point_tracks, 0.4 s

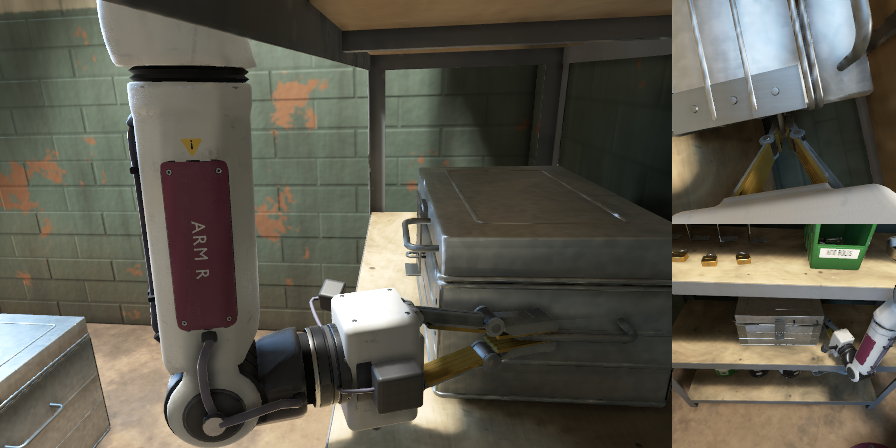R 177 96 407, 98 -10 19, -4 -95 -31, 6. Camera 789, -3 -95 -30
0: (405.6, 350.4, 0.384)
1: (530.3, 342.4, 0.411)
2: (533.1, 317.3, 0.403)

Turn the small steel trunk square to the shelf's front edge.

0: (394.9, 375.0, 0.354)
1: (533.7, 365.2, 0.376)
2: (536.2, 343.9, 0.369)
